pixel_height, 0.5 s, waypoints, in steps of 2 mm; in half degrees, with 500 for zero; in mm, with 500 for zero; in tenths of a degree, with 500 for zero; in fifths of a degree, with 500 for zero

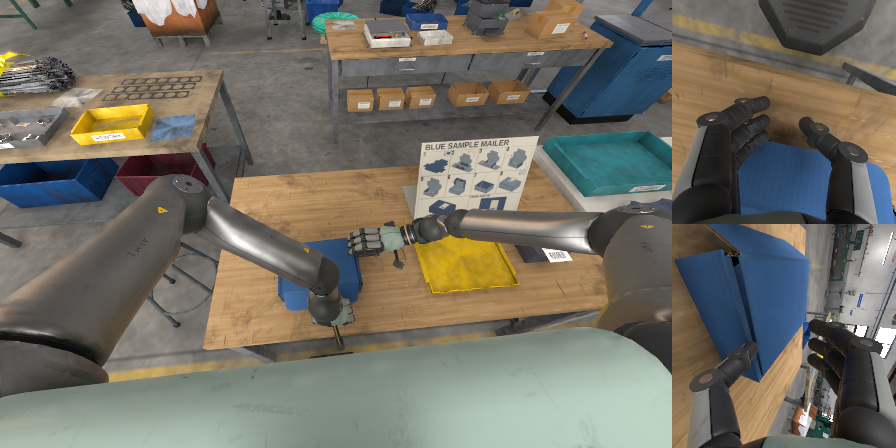R 65 676 358, -90 44 -6, -44 -90 -7, 59, tips 0 -41 146, 23 36 147, 0 36 147, -23 36 147. L -5 770 179, 9 99 11, -97 11 -22, 33, tips 0 27 145, 23 -24 146, 0 -24 147, -23 -25 146. Base. Head -6 56. Camera 1584, 0 83 56, 100 0 0

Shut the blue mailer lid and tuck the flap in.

R354251447500500501507t500493500i500500500m500500500r500500500 L330314407519541516499t500500500i500500500m500500500r500499500 B500500500 E500500
